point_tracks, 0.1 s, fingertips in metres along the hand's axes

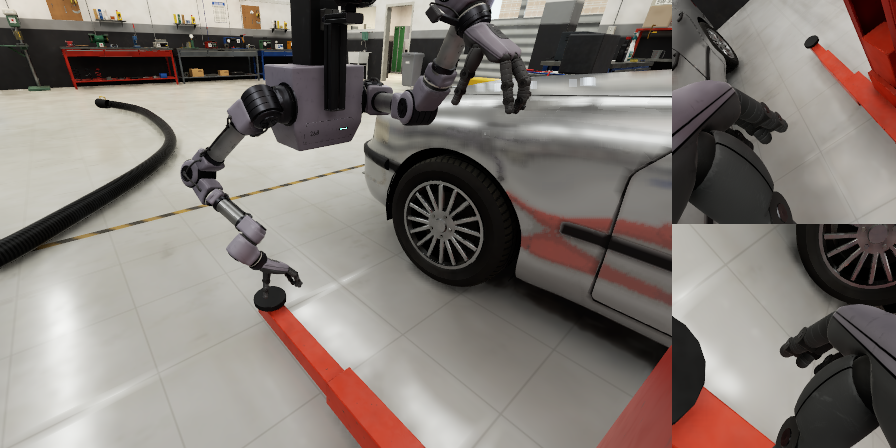R -196 229 1141, 14 94 29, 78 -29 55, 96, tips 15 -12 123, 26 104 125, 5 106 126, -16 106 122, -40 102 103. L 286 -236 630, 0 88 48, -63 -37 68, 96, tips 15 12 123, 26 -105 124, 5 -106 125, -16 -106 122, -40 -102 103. Base. Camera 995, 1 -88 -48
0: (272.5, 256.8, 1.106)
1: (264.4, 294.7, 1.110)
2: (293.4, 281.5, 1.173)
3 thumb: (0.015, -0.012, 0.123)
4 index: (0.026, 0.104, 0.125)
5 middle: (0.005, 0.106, 0.126)
6 ring: (-0.016, 0.106, 0.122)
7 little: (-0.040, 0.102, 0.103)
10: (497.0, 29.8, 0.573)
11: (455.7, 98.3, 0.670)
12: (511.9, 105.4, 0.590)
13 thumb: (0.015, 0.012, 0.123)
14 index: (0.026, -0.105, 0.124)
15 middle: (0.005, -0.106, 0.125)
16 ring: (-0.016, -0.106, 0.122)
17 little: (-0.040, -0.102, 0.103)
base: (0.000, 0.000, 0.000)

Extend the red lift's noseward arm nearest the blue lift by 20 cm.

done
